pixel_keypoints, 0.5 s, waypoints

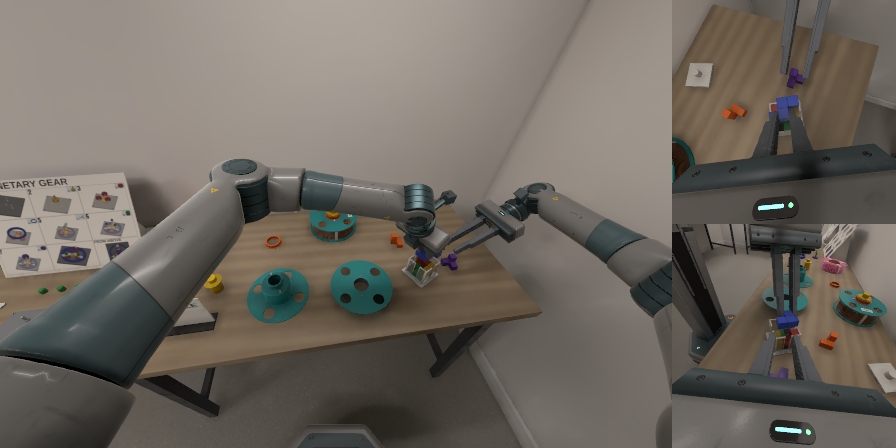R 355 63 675, -83 53 16, -26 -64 73, 30. L 265 81 659, 40 46 79, 59 53 -61, 19. Base. Head 0 41. Camera 607, 0 -75 -66

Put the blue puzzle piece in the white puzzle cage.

R653498500621538500611521500 L584517505593547509584538501 B500500500 E499500
